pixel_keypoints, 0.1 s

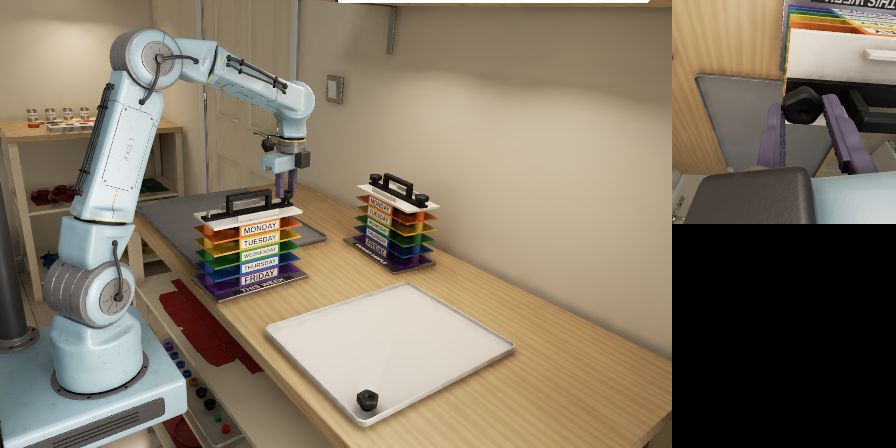R -106 -81 1168, -7 93 36, -57 26 -78, 31. Base. Camera 546, 6 -93 -36

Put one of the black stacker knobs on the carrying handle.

R457374496459450483451451509 B500500500
